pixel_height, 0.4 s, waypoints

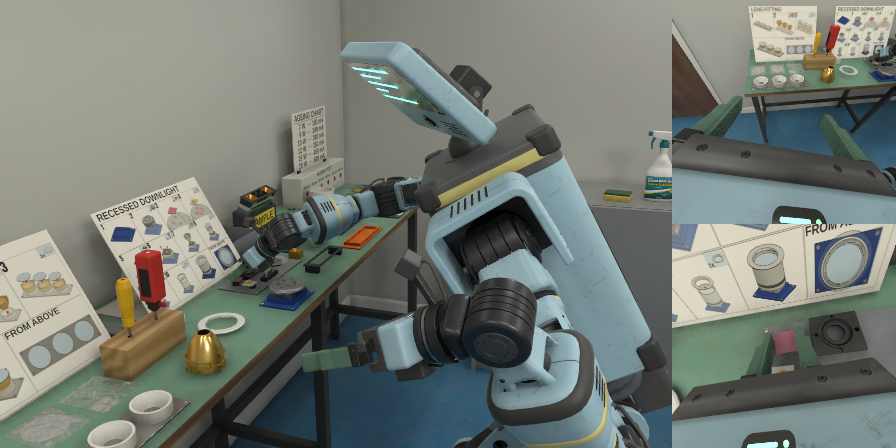R -296 613 1560, -70 67 25, 33 0 94, 30. L -6 366 671, -80 38 47, 56 20 80, 110. Base. Camera 647, -1 29 96, 100 3 0

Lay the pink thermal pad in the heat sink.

R268262092500505500499 L341348281 B500500500
